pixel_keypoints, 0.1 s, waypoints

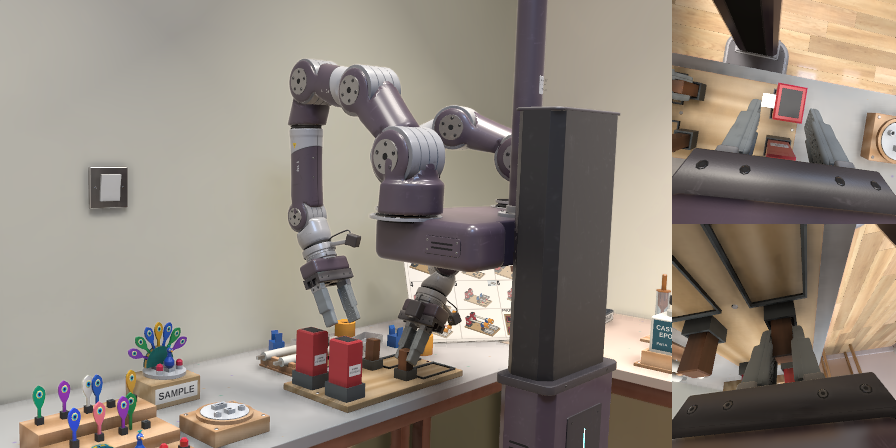R 153 286 1643, -40 87 -28, 70 9 -71, 22. L 12 187 1523, 32 91 -26, -71 5 -70, 53. Base. Camera 509, 2 -99 -10

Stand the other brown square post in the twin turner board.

R590621501560693503579700498 L486554501492641500516634501 B500500500
